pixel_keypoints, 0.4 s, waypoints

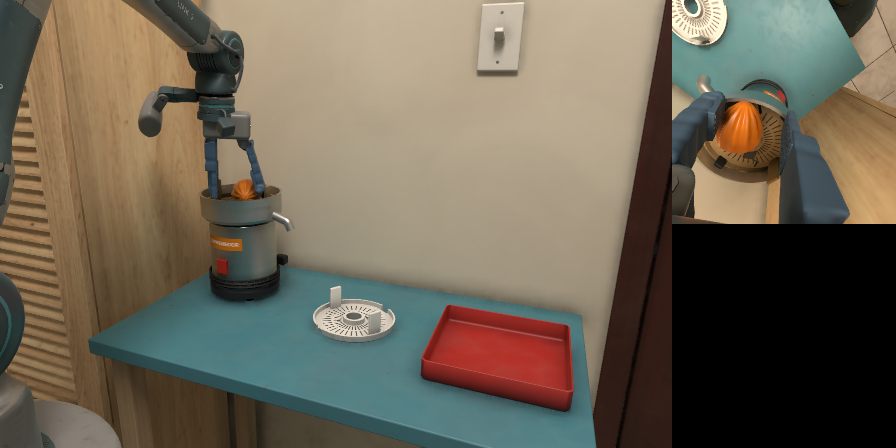R -223 -63 946, -6 94 33, -99 -1 -14, 69. Camera 439, 0 -96 -28

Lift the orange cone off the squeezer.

R371354498395449498350449498
